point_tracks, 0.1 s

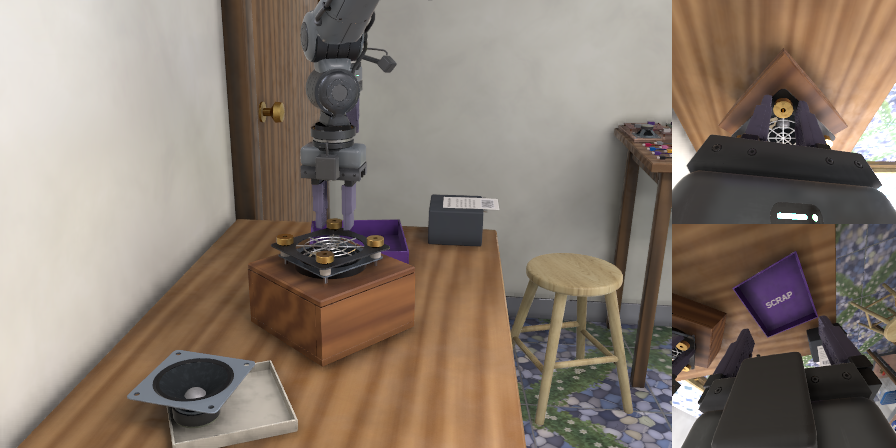R 18 -180 1325, 2 94 33, 26 -32 91, 94. L -2 -6 1099, 2 95 32, 96 7 -26, 35. Base. Camera 508, -2 -94 -33
0: (343.4, 67.7, 1.286)
1: (336.6, 136.6, 1.273)
2: (351.2, 125.1, 1.377)
10: (332.5, 145.9, 1.060)
11: (350.3, 220.2, 1.092)
12: (317.6, 217.8, 1.106)
base: (0.000, 0.000, 0.000)

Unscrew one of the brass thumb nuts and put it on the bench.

0: (343.3, 67.5, 1.286)
1: (336.5, 136.4, 1.273)
2: (351.1, 124.9, 1.377)
10: (331.9, 145.8, 1.061)
11: (345.8, 222.4, 1.082)
12: (320.9, 215.4, 1.117)
